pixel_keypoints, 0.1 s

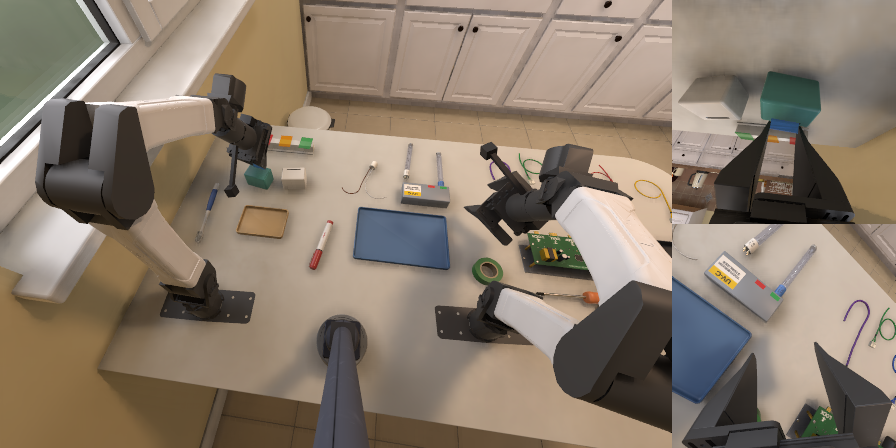R 334 -63 654, -4 2 100, 73 -68 4, 75. L -211 -161 763, 19 1 98, -94 -29 19, 34. Camera 630, 0 -52 -85

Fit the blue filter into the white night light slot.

L396386479413401482427407483
